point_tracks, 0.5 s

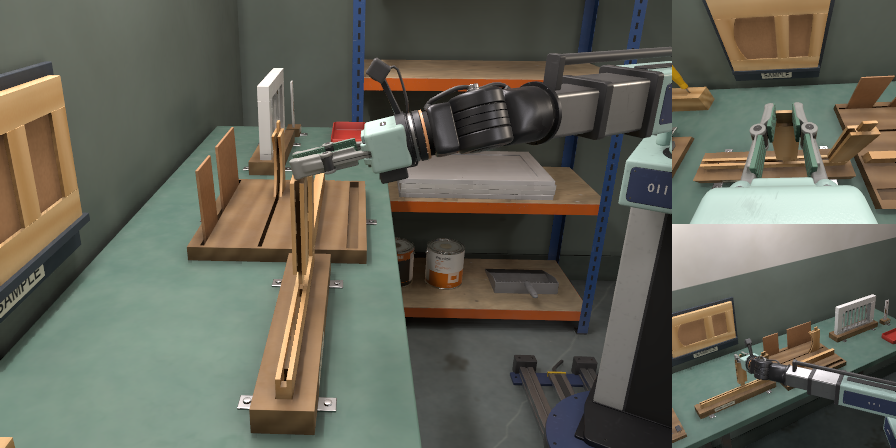R -40 -78 806, -97 22 13, 4 -37 93, 21. Base. Camera 441, 0 -93 -38
0: (394.5, 140.7, 0.790)
1: (302.2, 167.2, 0.787)
2: (305.1, 158.3, 0.825)
base: (0.000, 0.000, 0.000)

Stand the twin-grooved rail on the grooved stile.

0: (393.7, 154.4, 0.798)
1: (303.0, 178.3, 0.805)
2: (304.4, 173.6, 0.823)
